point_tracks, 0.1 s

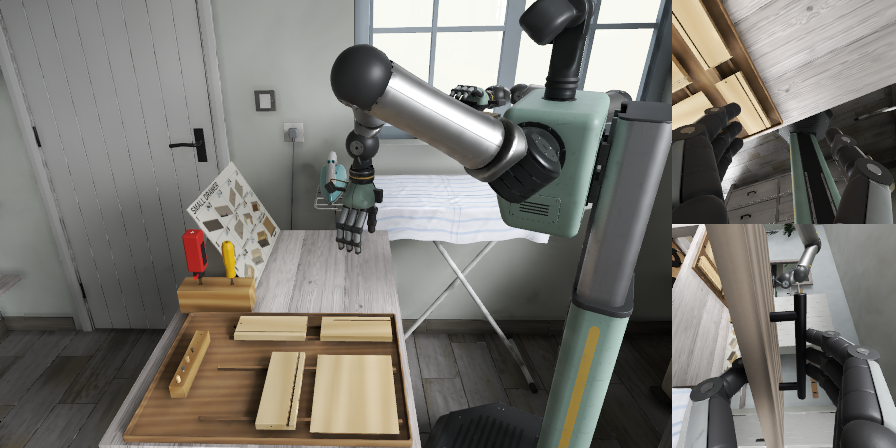R 387 -370 1443, -73 32 -61, -3 -90 -43, 47, tips 0 -34 145, 23 31 146, 0 31 146, -23 31 147. L 62 30 1135, 1 91 42, 51 -36 78, 98, tips 0 58 145, 23 -57 147, 0 -57 147, -23 -57 147. Base. Camera 725, -2 -91 -42
0: (477.4, 100.3, 1.516)
1: (456.2, 116.8, 1.458)
2: (457.9, 95.3, 1.429)
3: (0.000, -0.034, 0.145)
4: (0.023, 0.031, 0.146)
5: (0.000, 0.031, 0.146)
6: (-0.023, 0.031, 0.147)
10: (360.6, 189.8, 1.084)
11: (370.6, 226.3, 1.180)
12: (348.3, 244.4, 1.089)
13: (0.000, 0.058, 0.145)
14: (0.023, -0.057, 0.147)
15: (0.000, -0.057, 0.147)
16: (-0.023, -0.057, 0.147)
base: (0.000, 0.000, 0.000)

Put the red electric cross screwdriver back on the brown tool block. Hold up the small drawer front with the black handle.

0: (477.5, 100.1, 1.516)
1: (456.5, 114.2, 1.454)
2: (457.9, 97.4, 1.431)
3: (0.000, 0.003, 0.130)
4: (0.023, 0.011, 0.141)
5: (0.000, 0.010, 0.141)
6: (-0.023, 0.011, 0.142)
10: (360.7, 189.8, 1.084)
11: (370.8, 226.3, 1.180)
12: (348.3, 244.5, 1.089)
13: (0.000, 0.059, 0.145)
base: (0.004, -0.006, 0.027)
